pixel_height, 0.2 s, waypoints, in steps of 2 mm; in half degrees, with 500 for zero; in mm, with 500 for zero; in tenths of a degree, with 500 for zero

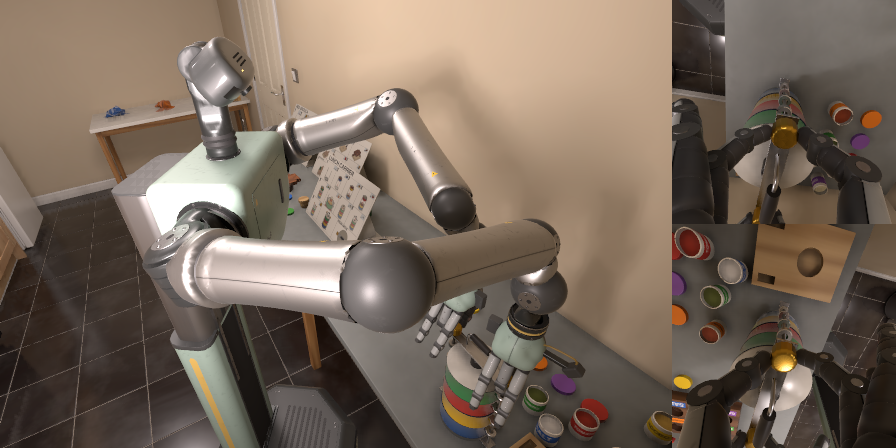R 281 642 413, -1 100 1, -70 0 -71, 21, tips 0 -20 144, 23 90 139, 0 18 146, -23 88 140. L 219 644 544, 0 100 0, 84 0 54, 21, tips 0 21 144, 23 -87 141, 0 -18 146, -23 -91 139. Base. Camera 1665, -4 55 84, 100 7 0

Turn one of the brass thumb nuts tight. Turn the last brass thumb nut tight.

R507378511499540500485t500515495i500495503m500478491r500493504 L455325511500546500485t500487495i500498498m500519492r500500501 B500500500
